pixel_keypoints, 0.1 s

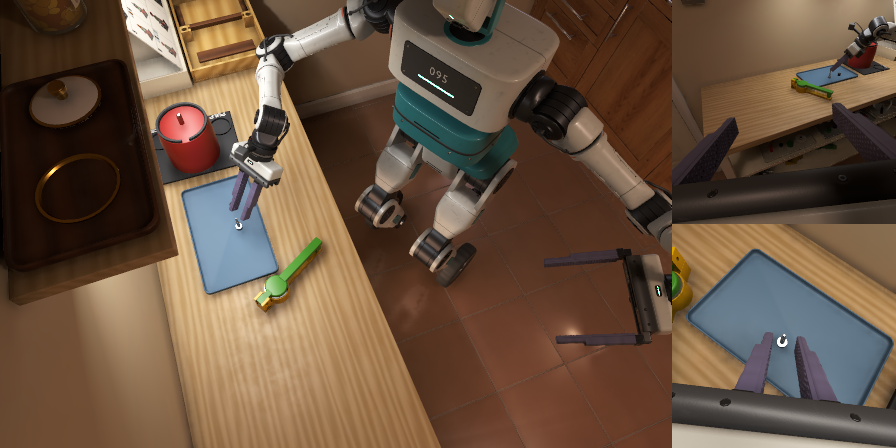R -244 -34 1184, -38 77 52, -75 -58 31, 30. L 398 137 838, -93 12 34, 2 -93 37, 128. Base. Camera 1875, 0 -48 -88

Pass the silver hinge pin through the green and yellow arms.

R415429508409495508396478507 L794605500 B500500500
